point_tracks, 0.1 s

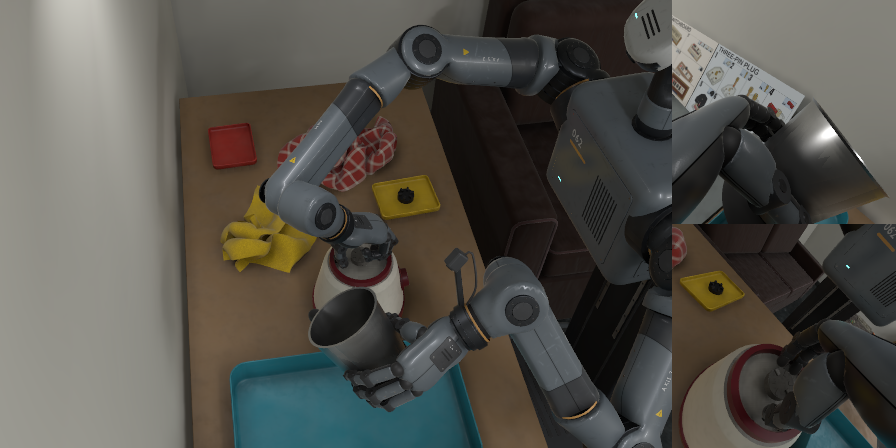R 45 56 1357, -2 64 77, 91 -31 28, 48, tips 17 14 123, 26 79 125, 6 79 124, -13 40 66. L 44 187 1055, -72 14 68, 41 -70 58, 90, tips 16 24 117, 27 -83 125, 6 -82 126, -16 -83 122. Camera 1241, 1 -64 -77
0: (362.9, 210.8, 1.265)
1: (342.7, 260.7, 1.347)
2: (376.9, 248.4, 1.366)
3: (0.017, 0.014, 0.123)
4: (0.026, 0.079, 0.125)
5: (0.006, 0.079, 0.124)
6: (-0.013, 0.040, 0.066)
10: (436.7, 355.6, 0.973)
11: (381.9, 326.3, 1.087)
12: (351.0, 390.2, 1.023)
13: (0.016, 0.024, 0.117)
14: (0.027, -0.083, 0.125)
15: (0.006, -0.082, 0.126)
16: (-0.016, -0.083, 0.122)

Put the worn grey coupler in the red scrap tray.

0: (363.8, 210.0, 1.266)
1: (341.3, 253.2, 1.358)
2: (379.3, 254.6, 1.358)
4: (0.027, 0.079, 0.125)
5: (0.006, 0.078, 0.124)
6: (-0.013, 0.040, 0.067)
10: (437.6, 355.1, 0.972)
11: (380.7, 329.6, 1.082)
12: (353.9, 385.2, 1.026)
13: (0.016, 0.001, 0.125)
14: (0.025, -0.057, 0.120)
15: (0.006, -0.066, 0.122)
16: (-0.017, -0.077, 0.121)
